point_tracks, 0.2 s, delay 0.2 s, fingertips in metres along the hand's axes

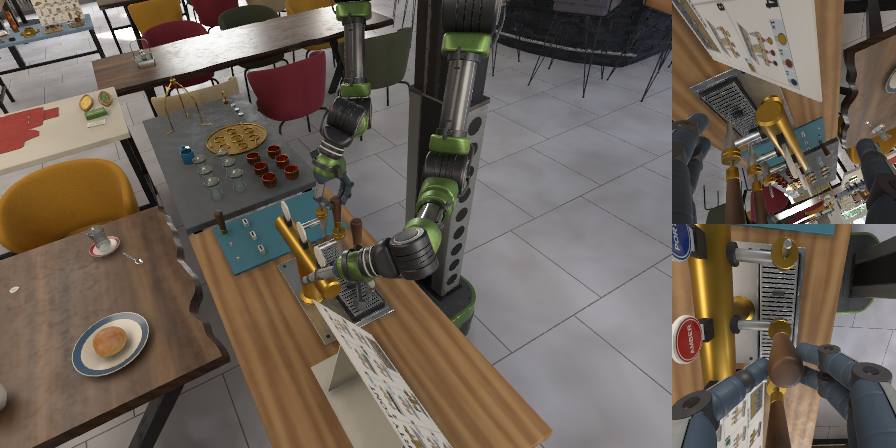R -2 -62 1125, 13 72 68, 78 -50 37, 21, tips 0 -20 144, 12 19 146, -12 17 146. L 7 132 931, -29 39 87, -96 -13 -26, 126, tips 0 75 146, 12 -74 147, -12 -74 147. Base. Camera 1003, -8 -75 -66
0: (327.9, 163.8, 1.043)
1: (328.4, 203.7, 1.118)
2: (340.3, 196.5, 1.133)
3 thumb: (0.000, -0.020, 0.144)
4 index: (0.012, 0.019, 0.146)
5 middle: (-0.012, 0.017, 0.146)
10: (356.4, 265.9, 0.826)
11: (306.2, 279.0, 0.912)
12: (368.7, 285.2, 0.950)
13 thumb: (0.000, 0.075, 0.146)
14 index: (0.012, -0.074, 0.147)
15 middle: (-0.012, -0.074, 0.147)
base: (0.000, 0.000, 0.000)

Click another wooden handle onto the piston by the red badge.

0: (328.5, 167.6, 1.051)
1: (331.2, 205.6, 1.129)
2: (338.5, 201.0, 1.138)
3 thumb: (0.000, 0.002, 0.135)
4 index: (0.012, -0.001, 0.138)
5 middle: (-0.012, 0.000, 0.139)
10: (356.4, 265.6, 0.826)
11: (306.2, 278.8, 0.912)
12: (368.8, 285.0, 0.950)
13 thumb: (0.000, 0.075, 0.145)
